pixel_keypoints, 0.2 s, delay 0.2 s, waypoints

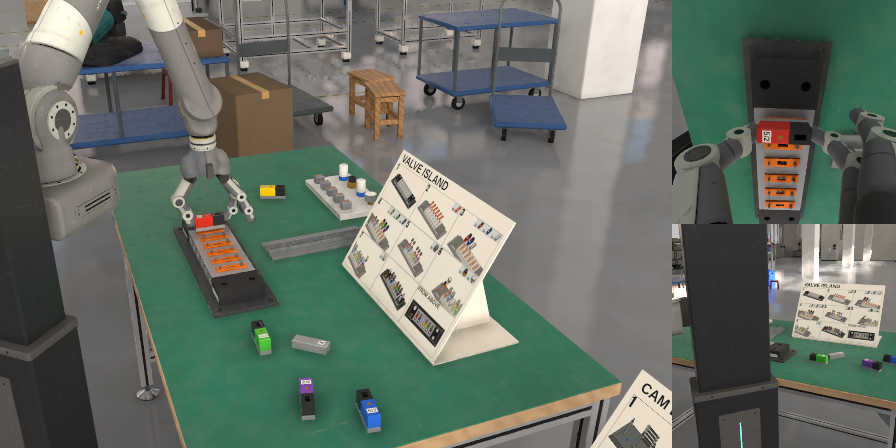R -306 -19 1755, 0 90 43, 93 -15 33, 63, tips 0 -44 175, 30 94 176, 0 42 177, -30 95 176. Base. Camera 809, 0 -91 -42

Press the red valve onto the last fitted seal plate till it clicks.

R369425503359498504387491502t500509498i500500500m500486497r500500500 B500500500
